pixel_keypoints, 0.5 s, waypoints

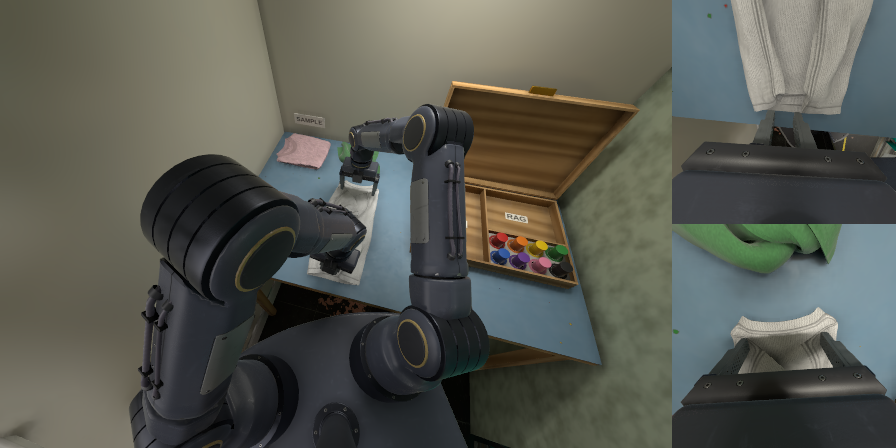R 79 -127 903, 0 54 84, 96 23 -14, 103. L -18 120 691, -15 49 86, 93 37 -4, 26. Base. Head -15 57. Camera 706, 0 -54 -84

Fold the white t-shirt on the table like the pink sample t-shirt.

R525396456506432460537441461 L487532480494568476478551493 B500500500 E501500
